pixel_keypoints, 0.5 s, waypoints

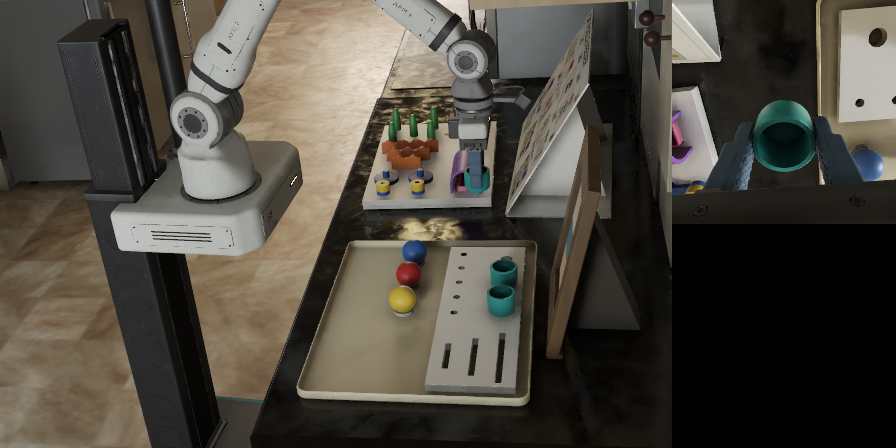R 251 -87 1799, 11 87 47, -19 49 -85, 44. Base. Camera 939, -11 -87 -48

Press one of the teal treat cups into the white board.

R617272597622351591620367598
